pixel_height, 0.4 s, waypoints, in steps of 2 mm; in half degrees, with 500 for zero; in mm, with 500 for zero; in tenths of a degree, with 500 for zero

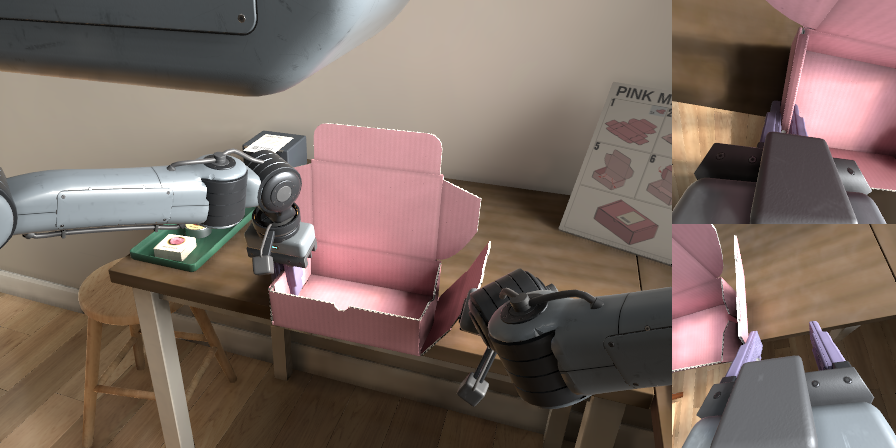R 212 491 618, 20 66 73, 93 10 -35, 70. L -80 536 781, 7 98 21, 94 1 -34, 13. Base. Camera 1289, 0 48 88, 100 1 0

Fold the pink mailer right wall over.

R464292413481496519501 L288286376500502502487 B500500500
